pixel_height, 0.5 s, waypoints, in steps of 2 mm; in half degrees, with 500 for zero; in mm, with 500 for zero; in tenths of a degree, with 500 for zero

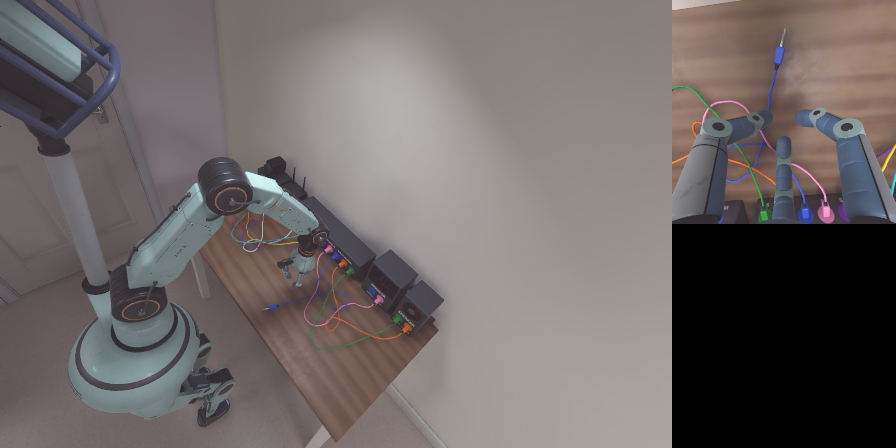R 25 970 614, -16 98 -13, -11 11 99, 29, tips 0 -23 147, 20 11 146, -20 11 146. Base. Camera 1889, 13 72 68, 98 -18 0

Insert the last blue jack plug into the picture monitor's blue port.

R285291443502457552499t500500500i500500500m499501500 B500500500
